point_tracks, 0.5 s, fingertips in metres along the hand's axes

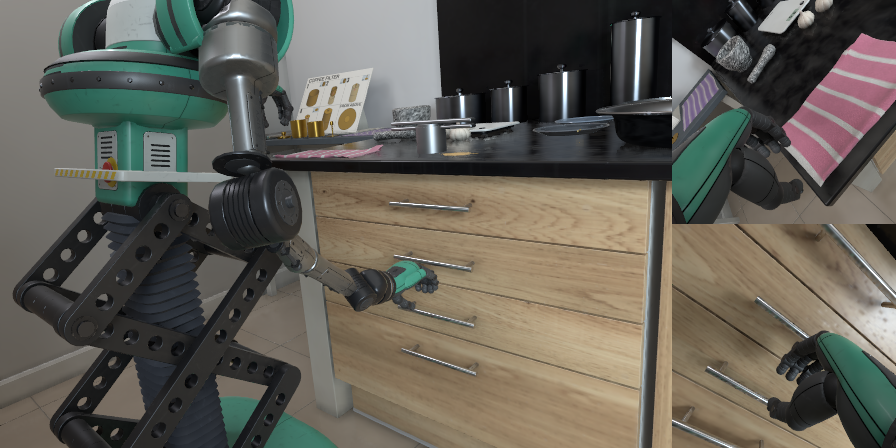R 173 157 1070, 50 62 61, 49 -78 39, 30, tips 15 25 124, 21 70 125, 4 69 125, -13 70 121, -28 72 109. L -169 -287 1382, 11 97 23, -89 20 -41, 42, tips 15 -18 124, 21 -75 126, 4 -75 125, -13 -77 121, -28 -78 109. Base. Camera 955, -11 -97 -24
0: (390.8, 263.9, 0.997)
1: (409.4, 304.8, 1.061)
2: (419.1, 285.6, 1.080)
3 thumb: (0.015, 0.025, 0.124)
4 index: (0.021, 0.070, 0.125)
5 middle: (0.004, 0.069, 0.125)
6 ring: (-0.013, 0.070, 0.121)
7 little: (-0.028, 0.072, 0.109)
10: (268.9, 76.7, 1.355)
11: (264.3, 122.2, 1.369)
12: (285.2, 119.7, 1.395)
13 thumb: (0.015, -0.018, 0.124)
14 index: (0.021, -0.075, 0.126)
15 middle: (0.004, -0.075, 0.125)
16 ring: (-0.013, -0.077, 0.121)
17 little: (-0.028, -0.078, 0.109)
base: (0.000, 0.000, 0.000)

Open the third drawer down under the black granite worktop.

0: (404.8, 282.3, 1.042)
1: (421.9, 320.5, 1.105)
2: (431.0, 301.7, 1.125)
3 thumb: (0.014, 0.024, 0.124)
10: (269.1, 76.8, 1.355)
11: (264.4, 122.2, 1.370)
12: (285.4, 119.8, 1.395)
16 ring: (-0.013, -0.076, 0.121)
